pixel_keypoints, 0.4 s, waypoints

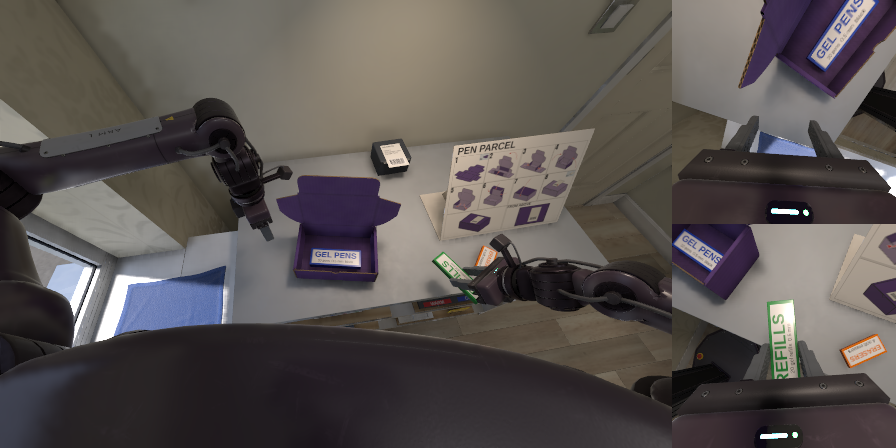R 316 132 605, -28 14 95, 80 -51 31, 39. L -185 0 624, 0 52 86, 43 77 -47, 71. Base. Camera 1487, 0 -52 -85

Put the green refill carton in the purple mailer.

R600539556561563527568539534 L414456500 B500500500
